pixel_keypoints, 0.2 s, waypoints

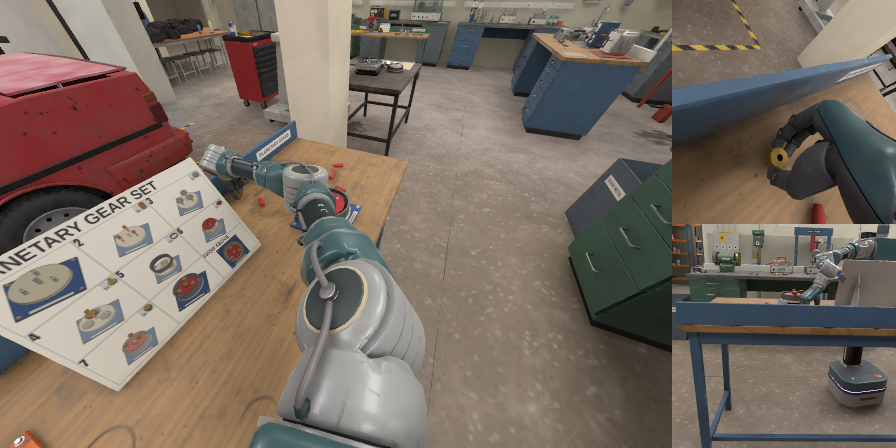R -371 -115 844, -1 70 72, -16 -71 69, 18, tips 15 28 124, 24 62 126, 6 61 126, -9 40 61, -20 39 55. Base. Head -78 46. Camera 1393, 0 -69 -72

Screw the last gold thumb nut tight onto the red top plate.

R389401475400448484401443472t500515496i499492498m500493497r500500498l500500499 E500500
